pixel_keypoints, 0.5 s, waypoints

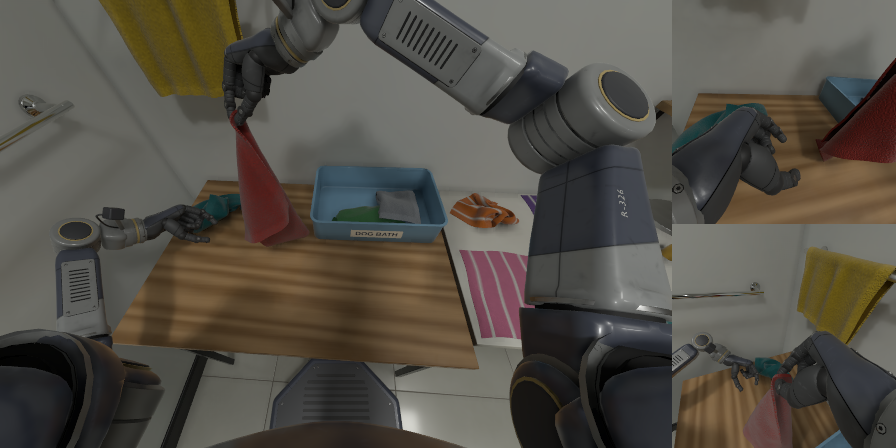R -168 -183 376, -45 73 51, -69 -65 32, 0, tips 13 39 123, 16 56 124, 7 45 63, -10 43 56, -22 42 51. L -349 16 614, 74 40 53, -2 81 -59, 27, tips 15 -18 124, 15 -76 125, 6 -43 74, -10 -40 66, -21 -39 60. Base. Head 0 52. Camera 615, 0 -61 -79

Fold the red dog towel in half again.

R419210496404341495396329499t503507498i502492497m500500500r500500500l500500500 L322479500368520496375495504t501500500i500501500m500500500r500500500l500499499 B500500500
